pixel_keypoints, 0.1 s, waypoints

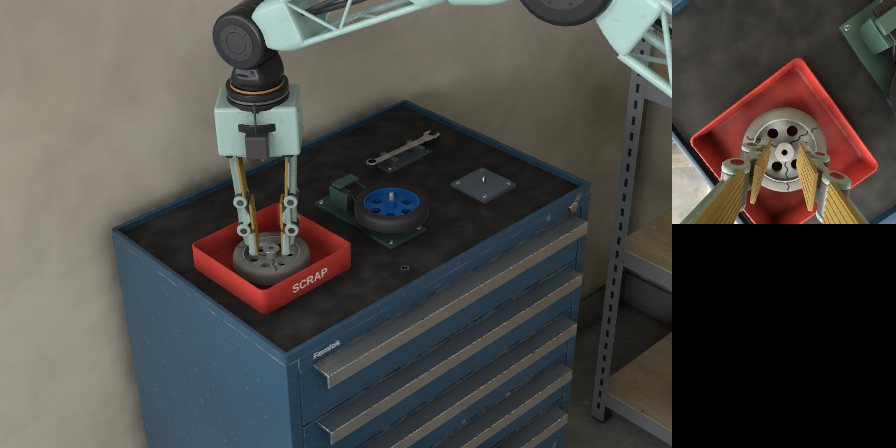R -102 19 1726, 4 84 54, 100 -1 -5, 37. Camera 1001, -3 -84 -54

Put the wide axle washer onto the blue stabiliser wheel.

R429420501415520501451520501
